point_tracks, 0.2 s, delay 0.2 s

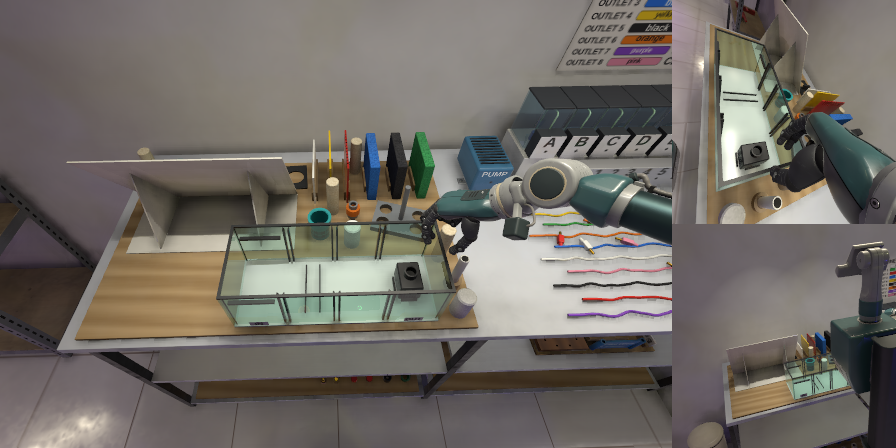R 204 35 637, -8 69 72, -80 -48 36, 33, tips 15 23 124, 24 71 125, 7 71 125, -10 40 66, -21 39 59. Base. Head 0 52. Camera 707, 0 -62 -79
0: (463.8, 194.5, 0.551)
1: (453.9, 248.2, 0.628)
2: (428.7, 234.6, 0.647)
3: (0.015, 0.023, 0.124)
4: (0.024, 0.071, 0.125)
5: (0.007, 0.071, 0.125)
6: (-0.010, 0.040, 0.066)
7: (-0.021, 0.039, 0.059)
base: (0.000, 0.000, 0.000)
head: (-0.002, 0.903)

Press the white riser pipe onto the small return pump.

0: (497.2, 194.1, 0.571)
1: (483.3, 248.9, 0.642)
2: (457.3, 236.3, 0.660)
